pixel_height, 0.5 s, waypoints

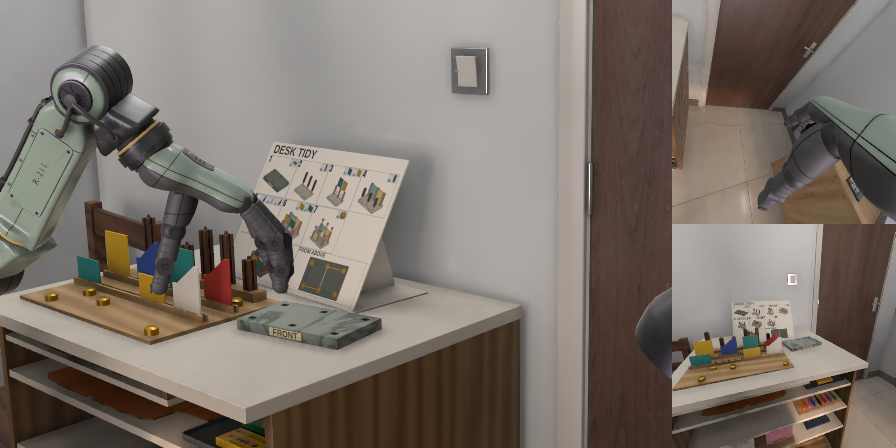R -146 322 1215, 0 100 0, 100 0 6, 115, tips 19 -13 148, 27 125 149, 5 126 150, -16 126 145. Base. Camera 581, -1 21 98, 100 4 0

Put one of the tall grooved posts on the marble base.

R219277259500500500500t500500500 B614500500
